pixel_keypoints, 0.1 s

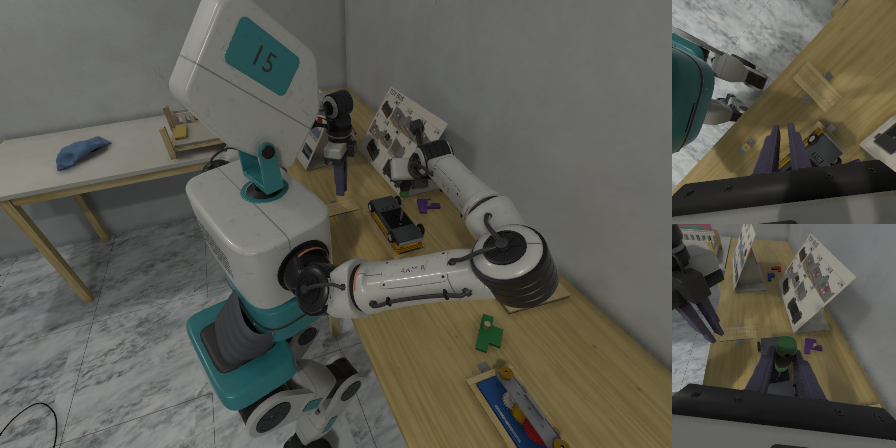R 192 -123 919, 0 3 100, 100 -5 0, 33. L 17 -105 1011, 4 76 64, 32 -62 72, 15. Base. Camera 1506, -5 -76 -65

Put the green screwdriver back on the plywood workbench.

R581415495561430495577428496 L503394500 B500500500
